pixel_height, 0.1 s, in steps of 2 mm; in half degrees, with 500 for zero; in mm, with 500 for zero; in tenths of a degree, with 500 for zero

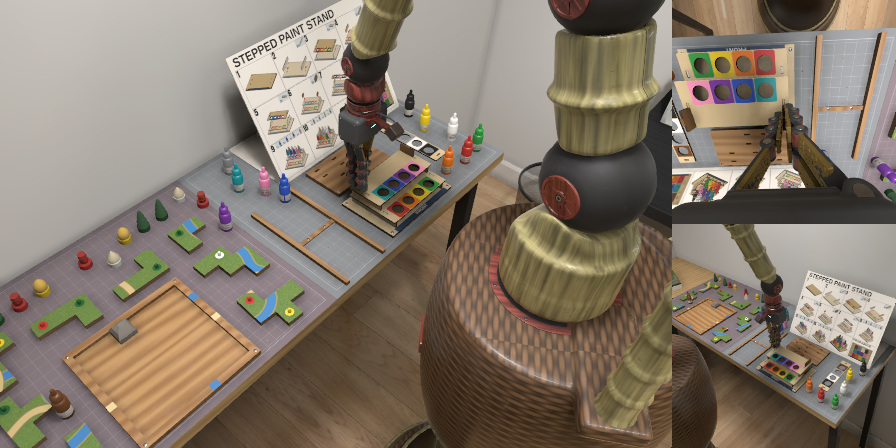R 52 840 942, 0 100 0, -67 0 -74, 3. Base. Camera 1722, 0 72 69, 100 0 0

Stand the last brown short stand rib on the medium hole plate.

R359179439501500500497 B500500500
